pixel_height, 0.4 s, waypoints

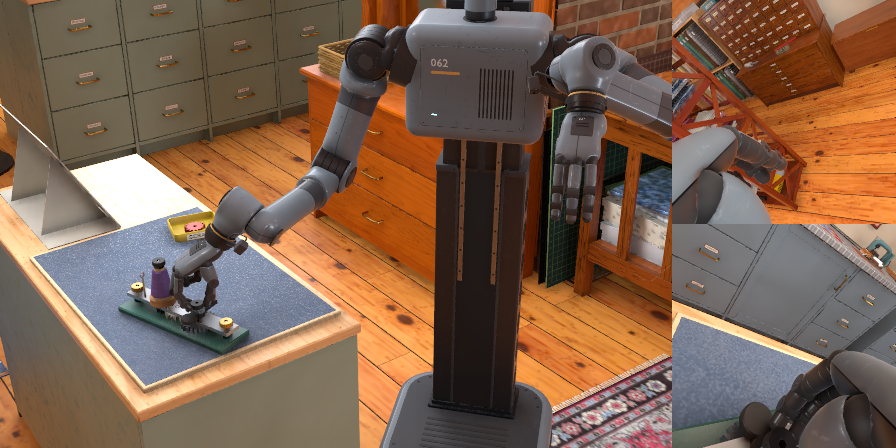R -315 1011 1651, 2 100 -1, -99 1 -14, 19, tips 16 29 123, 25 65 124, 6 64 123, -13 41 60. L 352 664 1378, 1 100 0, 28 0 96, 96, tips 17 13 122, 29 -106 123, 6 -107 125, -18 -107 121. Base. Camera 1094, -1 45 89, 100 3 0

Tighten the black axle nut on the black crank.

R195301085502610500485t501513497i500495499m500496499r500501497 L566197430500500500500 B500500500
